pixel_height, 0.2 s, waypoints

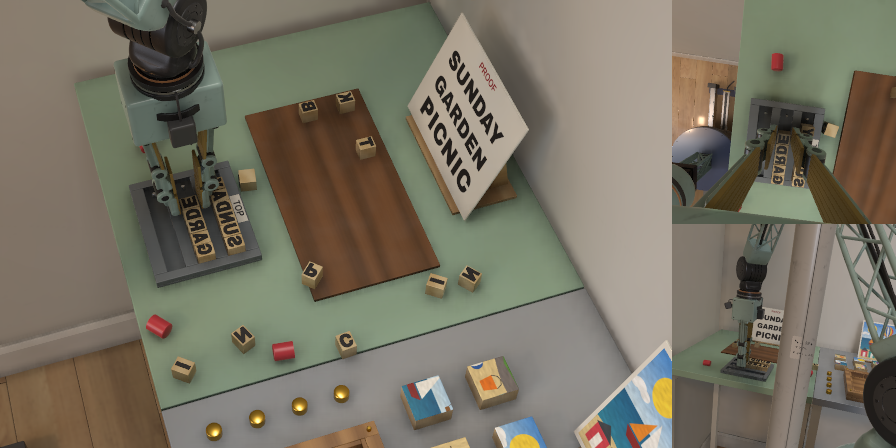R -190 1231 930, 0 100 0, 95 0 32, 29. Camera 1274, 1 81 58, 100 -1 0

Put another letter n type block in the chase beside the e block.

R186181068500501500505
